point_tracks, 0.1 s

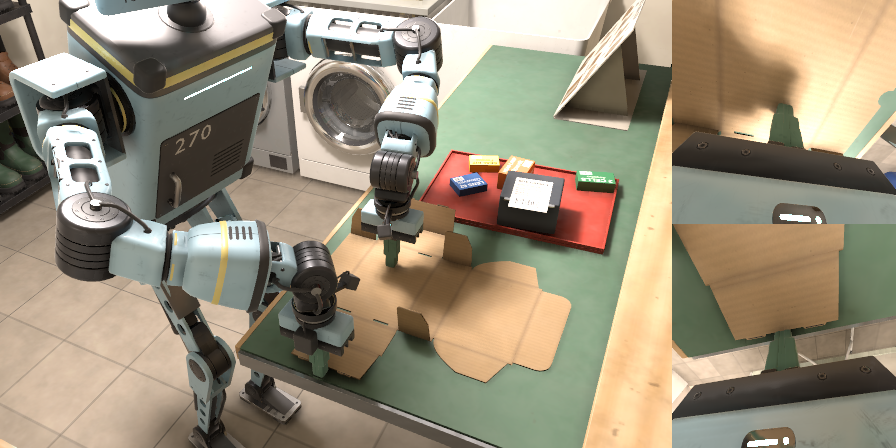R -26 239 1067, 5 81 58, 88 24 -40, 0. L 112 72 1285, 4 80 60, -89 -24 38, 0. Base. Camera 1662, -5 -81 -59
0: (314.5, 314.0, 0.997)
1: (314.1, 364.6, 1.071)
2: (324.6, 368.5, 1.063)
10: (391.3, 210.1, 1.214)
11: (386.1, 257.5, 1.289)
12: (395.3, 260.1, 1.281)
base: (0.000, 0.000, 0.000)

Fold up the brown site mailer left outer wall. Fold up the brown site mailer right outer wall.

0: (316.2, 307.6, 0.995)
1: (315.4, 358.5, 1.070)
2: (325.9, 362.3, 1.062)
10: (391.5, 210.9, 1.215)
11: (386.1, 258.3, 1.290)
12: (395.4, 260.9, 1.282)
